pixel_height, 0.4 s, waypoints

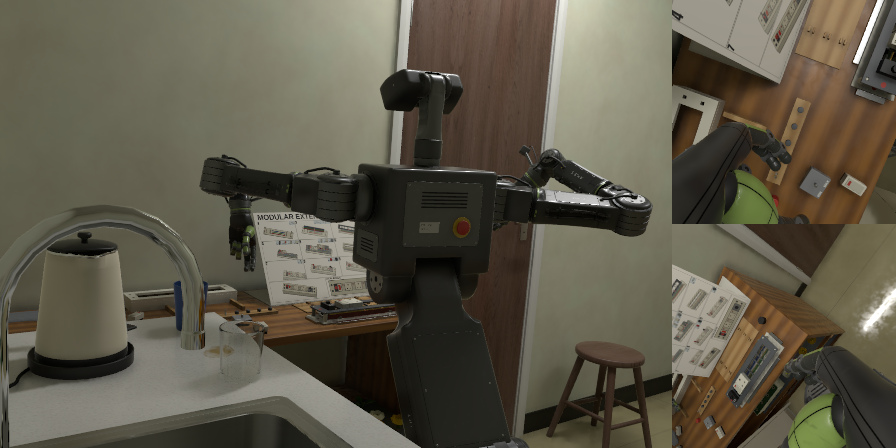R 432 185 1860, -93 29 -24, 10 81 58, 96, tips 15 -12 123, 21 106 124, 4 106 125, -13 107 122, -28 104 102. L -226 371 1817, 11 62 -77, -9 -77 -63, 54, tips 15 -12 124, 23 -81 125, 6 -81 125, -10 -40 66, -21 -39 60. Base. Camera 534, 1 14 99, 100 -6 0

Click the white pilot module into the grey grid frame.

R483205349500500500500t500500500i500500500m500500500r500500500l500500500 L216267140490416537501t500501500i500500500m500500500r500500499l501500499 B500501500
